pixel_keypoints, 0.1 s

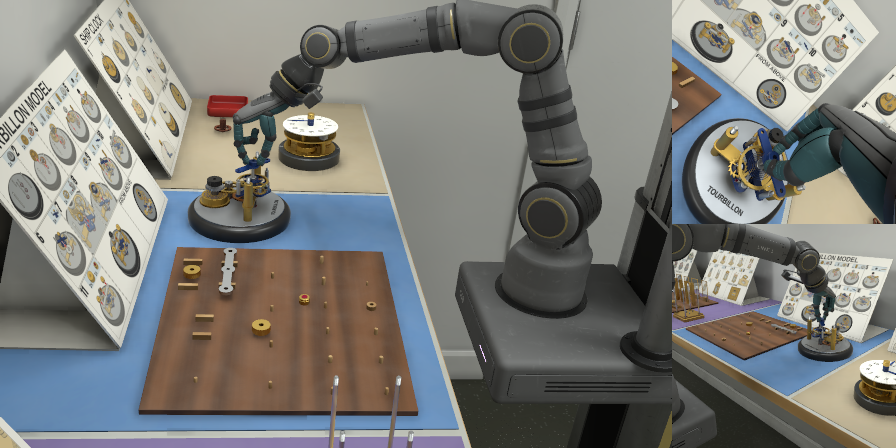R -138 -108 1261, -8 91 40, -100 -8 0, 4, tips 14 25 104, 14 48 105, 6 37 56. Base. Camera 1477, 6 -88 -47

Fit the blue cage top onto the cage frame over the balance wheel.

R418296502421403501409402501t500506499i500495499m500500500 B500500500
